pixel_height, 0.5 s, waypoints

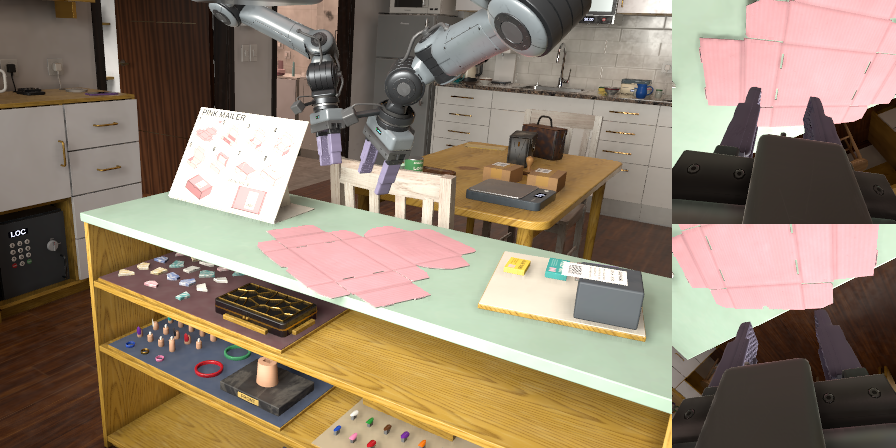R 85 268 1155, -20 92 35, 45 40 -80, 59. L -2 308 1504, 13 96 -24, 47 -27 -84, 44. Base. Camera 509, 1 30 95, 100 -4 0

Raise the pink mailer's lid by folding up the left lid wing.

R332206170493499496441 L333197092522498512456 B500500500
